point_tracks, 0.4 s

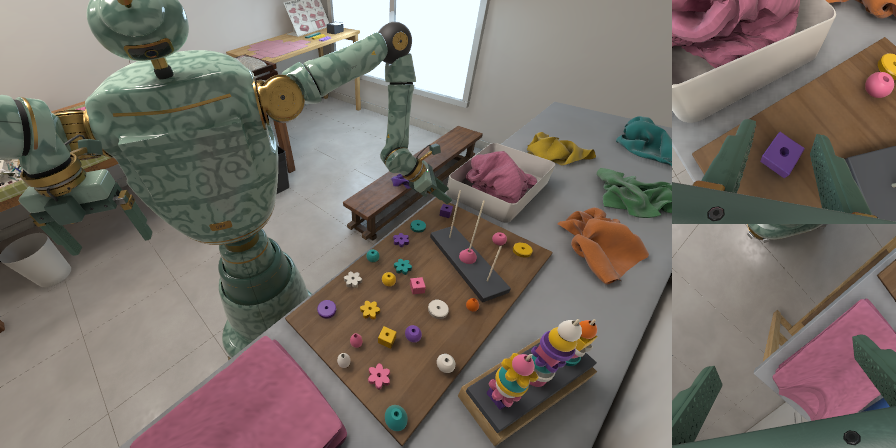R -393 27 555, 9 72 68, 97 -21 10, 110. L 342 -94 998, 80 48 35, -9 67 -73, 47. Base. Camera 733, -9 -73 -68
0: (62.6, 182.4, 0.473)
1: (69.4, 246.5, 0.548)
2: (147.5, 230.4, 0.561)
10: (416.9, 172.4, 0.957)
11: (446.2, 199.7, 0.974)
12: (442.7, 186.6, 1.023)
base: (0.000, 0.000, 0.000)

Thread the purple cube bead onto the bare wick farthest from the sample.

0: (62.6, 182.4, 0.473)
1: (69.5, 246.6, 0.548)
2: (147.5, 230.5, 0.561)
10: (417.7, 170.2, 0.976)
11: (442.8, 202.2, 0.978)
12: (445.8, 189.3, 1.023)
